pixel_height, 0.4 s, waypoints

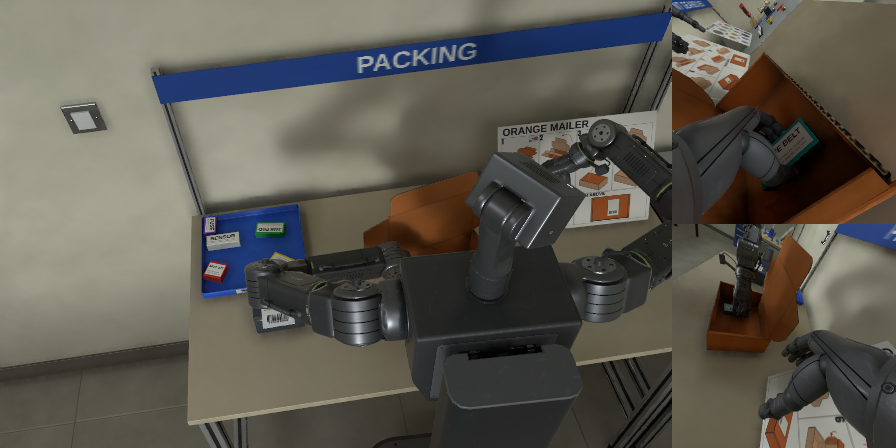R 466 1131 1032, -6 98 -21, -97 0 24, 69, tips 12 -2 105, 18 80 105, 3 80 106, -10 81 103, -23 81 89. L 165 1310 875, 0 100 1, -93 0 -36, 39, tips 13 -15 104, 18 -67 106, 3 -66 105, -10 -66 102, -23 -64 92. Base. Camera 1327, -4 76 65, 100 5 0

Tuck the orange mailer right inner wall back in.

R547195195500500500501t500500500i500500500m500500500r500500500l500501500 L426293016500499500506t500503500i500496500m500497500r500497500l499497500 B500500500
